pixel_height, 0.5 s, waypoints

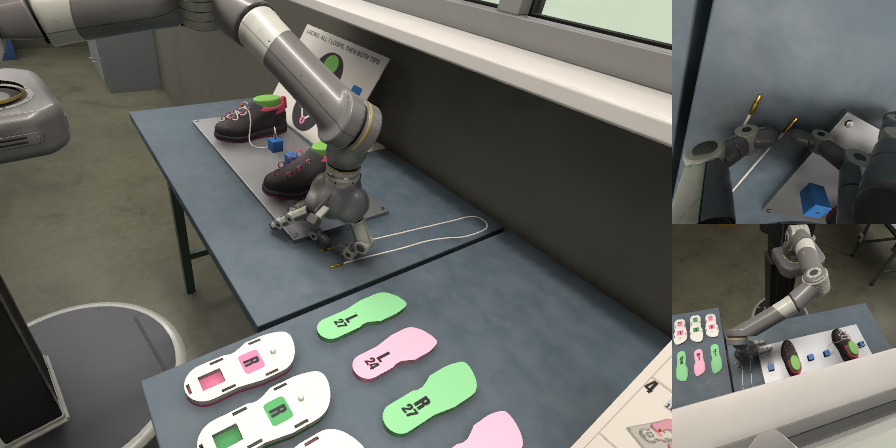R 40 527 653, -1 99 11, -85 -7 52, 13, tips 0 -19 158, 30 124 157, 0 17 160, -30 124 157. Base. Camera 532, 5 58 81, 100 -9 0

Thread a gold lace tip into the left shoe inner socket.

R332247004500500500489t500505500m500495500r500499500 B500500500
